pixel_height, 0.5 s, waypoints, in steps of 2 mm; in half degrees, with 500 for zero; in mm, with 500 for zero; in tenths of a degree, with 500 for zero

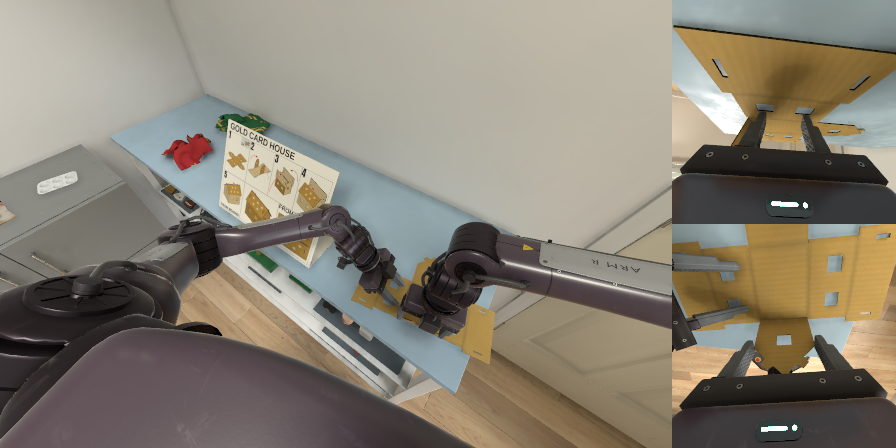R 195 597 184, 0 100 -1, 90 0 -43, 87. L 165 653 284, 61 74 -29, 43 0 90, 50. Base. Camera 1471, 0 78 62, 100 0 0

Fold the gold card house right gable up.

R419323435502500499511 L395292406500500501500 B500500500
